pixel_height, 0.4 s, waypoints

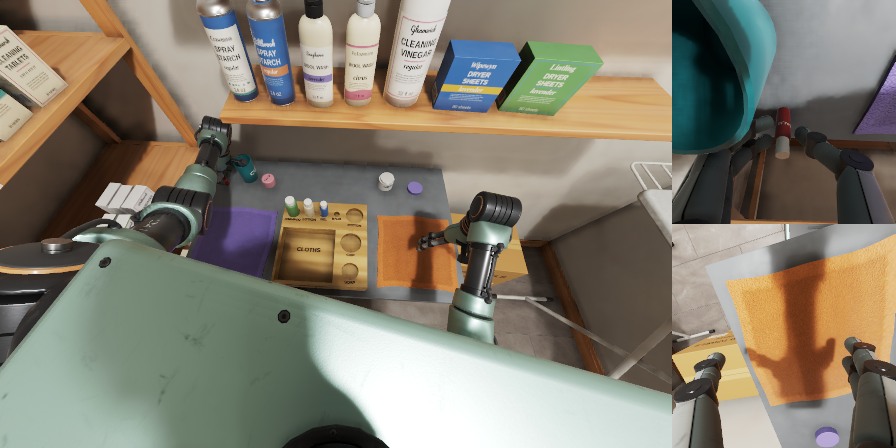R 329 636 239, 0 100 0, -96 0 26, 126, tips 0 -75 146, 12 74 147, -12 74 147. L -432 682 554, -34 94 2, -7 0 -100, 23, tips 0 21 146, 12 -20 147, -12 -20 147. Base. Camera 728, 0 89 46, 100 0 0

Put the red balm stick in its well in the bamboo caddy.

R444249092i500500500m500500500 L223176046500500500484t500492500i500510500m500509500 B500500500
